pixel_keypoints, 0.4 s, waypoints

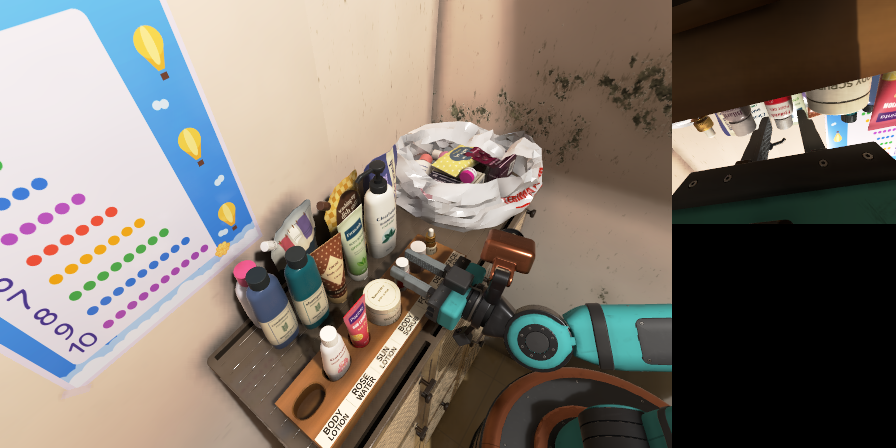R 121 71 625, -77 -41 48, -63 60 -49, 36. Camera 601, -13 -70 -71

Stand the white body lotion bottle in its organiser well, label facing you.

R660618441
